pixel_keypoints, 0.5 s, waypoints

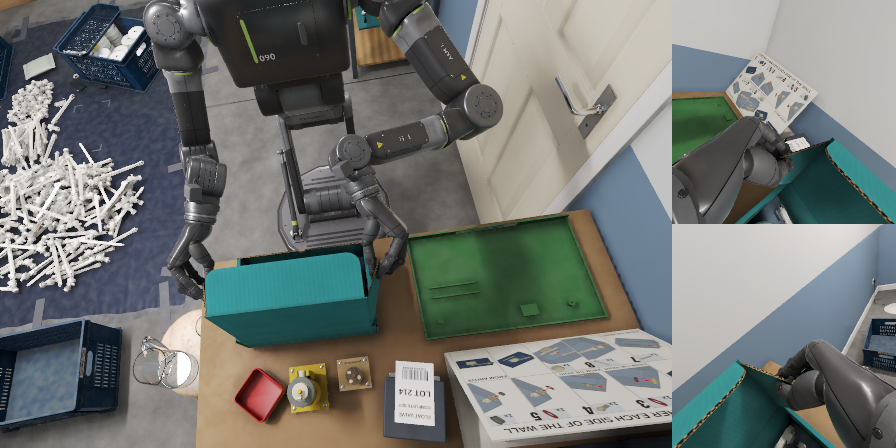R -248 132 740, 48 87 10, -86 49 -12, 0, tips 16 42 123, 22 54 127, 4 54 123, -12 57 120, -27 51 109. L 77 87 719, -21 97 14, -94 -24 23, 0, tips 16 -41 123, 22 -53 126, 4 -54 123, -12 -55 120, -28 -51 109. Base. Camera 1776, -11 -42 -90

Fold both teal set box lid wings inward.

R366496600396568575388575576t504530483i497474487m500496498r500498500l500500500 L537459607521543581530546582t503469483i497524488m500507497r500501499l500500500 B500500500
